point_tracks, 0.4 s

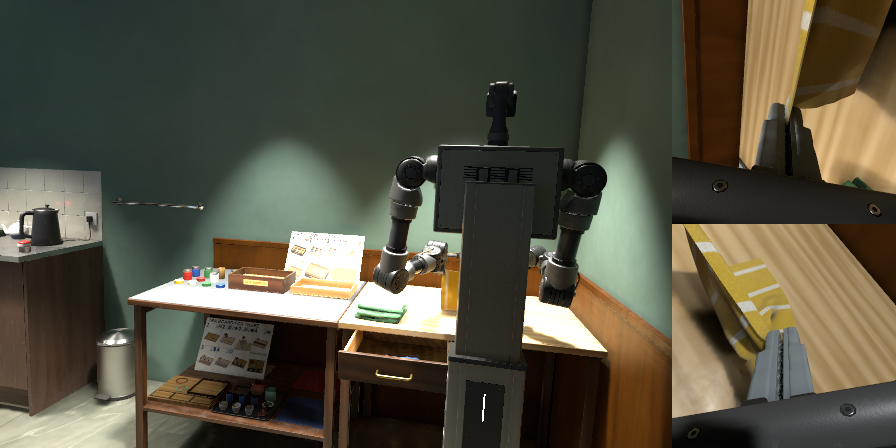R 696 219 1974, -35 46 82, 60 -56 57, 2. L 467 203 2031, 30 49 82, -25 87 -42, 2. Base. Camera 1423, 3 -99 -12
0: (518.1, 263.6, 1.876)
1: (498.0, 276.3, 1.968)
2: (500.1, 273.0, 1.980)
10: (438.6, 257.9, 1.933)
11: (441.5, 271.9, 2.026)
12: (442.2, 267.3, 2.036)
base: (0.000, 0.000, 0.000)

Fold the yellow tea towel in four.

0: (518.1, 273.3, 1.842)
1: (499.2, 288.0, 1.930)
2: (500.4, 283.8, 1.944)
10: (438.5, 267.6, 1.900)
11: (441.2, 282.7, 1.990)
12: (441.9, 278.5, 1.999)
base: (0.000, 0.000, -0.001)
